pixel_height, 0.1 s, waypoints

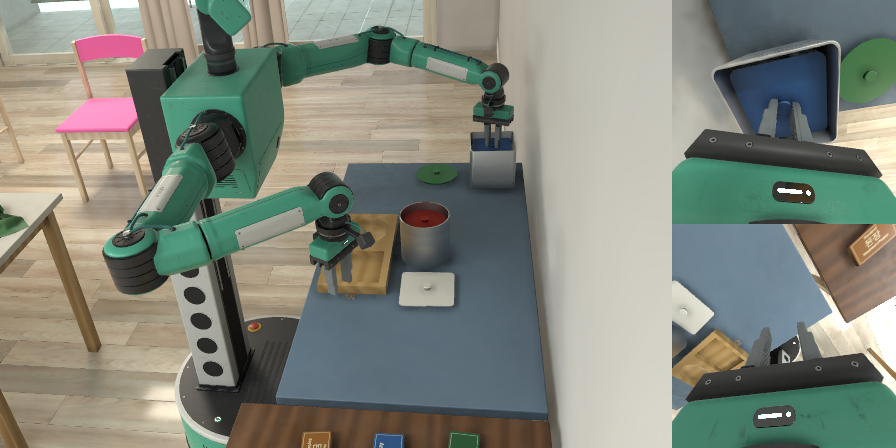R -75 888 1166, 0 100 0, -60 0 -80, 37. L 384 1009 1963, 1 100 0, -86 0 51, 18. Base. Camera 1131, -5 54 84, 100 9 0

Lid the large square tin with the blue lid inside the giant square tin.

R339282243501500499500 L492141124500500500482 B500500500
